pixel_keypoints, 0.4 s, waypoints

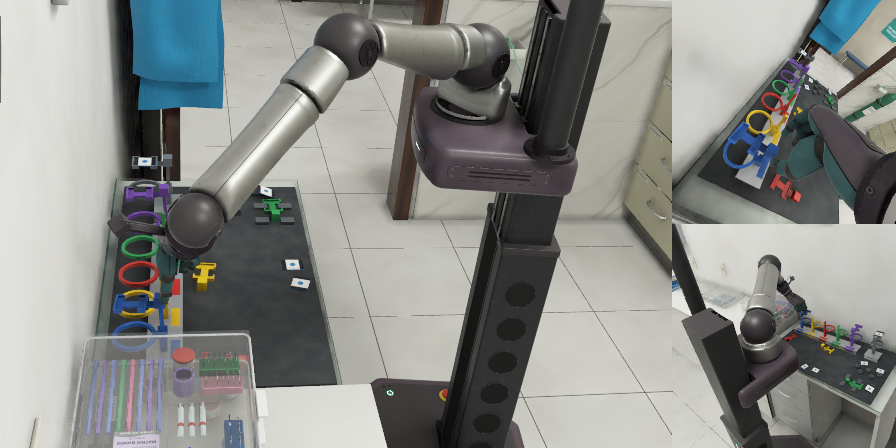R -278 99 1379, -23 82 52, -18 -57 80, 25, tips 15 19 125, 15 75 126, 6 43 74, -10 40 66, -21 39 60. Base. Camera 1812, 9 -84 -54

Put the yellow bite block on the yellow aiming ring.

R367458542366557546356538537t500500500i500500500m500500500r500500500l501500499 B500500500
